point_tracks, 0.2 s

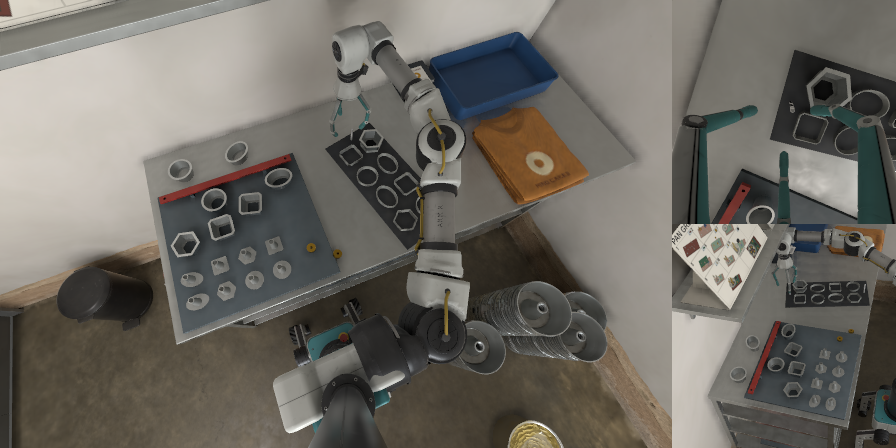R 34 -348 1005, 0 35 93, 35 87 -33, 91, tips 0 -52 200, 45 26 199, -45 26 199. Base. Camera 913, -1 -35 -94
0: (345.9, 97.0, 0.893)
1: (339.0, 111.4, 1.024)
2: (350.7, 135.5, 0.987)
3: (0.000, -0.052, 0.200)
4: (0.045, 0.026, 0.199)
5: (-0.045, 0.026, 0.199)
base: (0.000, 0.000, 0.000)

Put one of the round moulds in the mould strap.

0: (344.4, 97.1, 0.891)
1: (337.9, 111.4, 1.022)
2: (349.6, 135.7, 0.985)
3: (0.000, -0.053, 0.200)
4: (0.044, 0.026, 0.199)
5: (-0.044, 0.026, 0.200)
base: (-0.019, 0.023, 0.083)
